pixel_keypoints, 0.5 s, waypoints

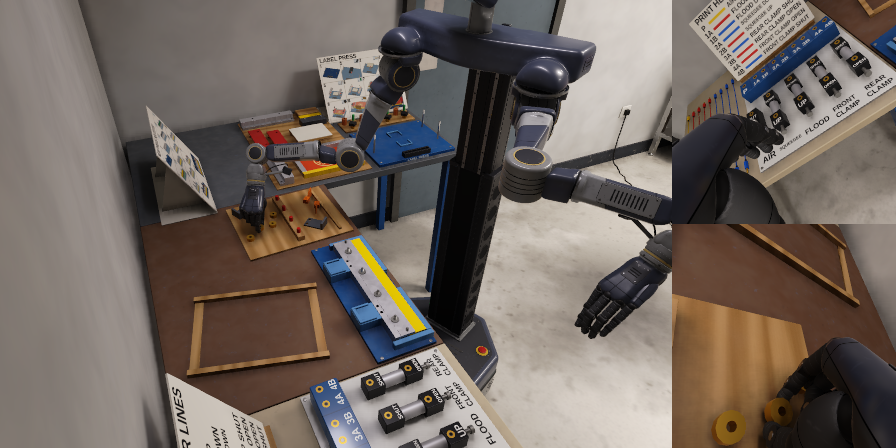R -252 8 1633, 1 80 60, -12 60 -79, 9, tips 16 31 124, 15 65 125, 7 43 66, -9 40 59, -21 40 54. L 536 181 983, 1 80 60, 91 -26 33, 96, tips 15 12 123, 21 -106 124, 4 -106 125, -13 -107 122, -28 -104 102. Base. Camera 1014, -1 -80 -60

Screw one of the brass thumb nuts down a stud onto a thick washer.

R433454456438499455436504459t501510497i502489497m500501496r499502498l500501498 L785567500786619501743647500 B501500500
